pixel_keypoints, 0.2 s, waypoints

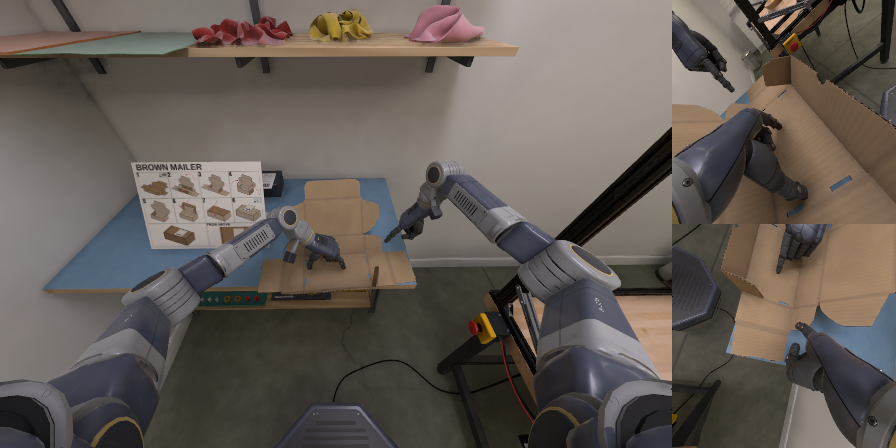R 263 52 715, 44 73 51, -84 14 53, 0, tips 24 84 87, 27 144 96, 5 40 64, -10 37 59, -21 37 54. L -29 141 743, 1 70 71, -100 0 1, 68, tips 17 11 123, 15 -101 125, 6 -44 74, -10 -40 66, -21 -39 60. Base. Head 0 45. Camera 1440, 0 -71 -71

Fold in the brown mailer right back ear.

R567468526581507534576509531t500500500i500500500m500500500r500501500l500500500 L489531508479565506501565507t500497500i501509503m500501500r500500499l500500500 B500500500 E499500
